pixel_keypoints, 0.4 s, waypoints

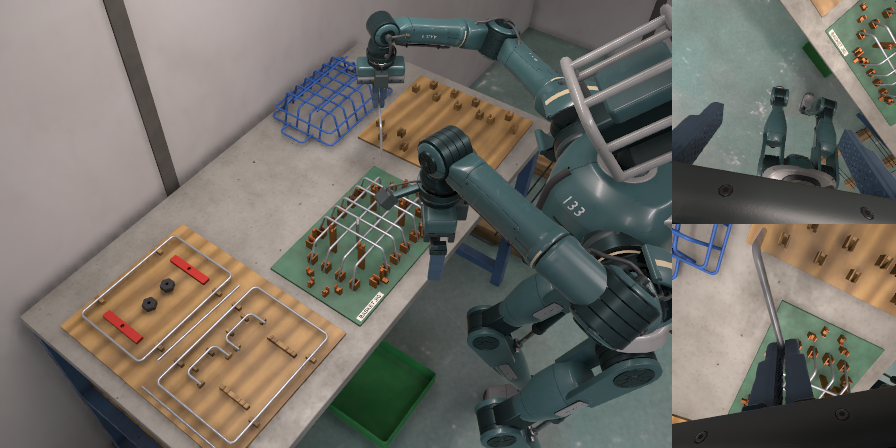R 106 -301 1633, 1 64 77, 100 -2 1, 5. L 159 33 1091, 3 64 77, 3 -77 64, 110. Base. Camera 1290, -3 -64 -77

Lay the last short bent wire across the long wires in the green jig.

R527322434521384435528382438 L601455500 B500500500
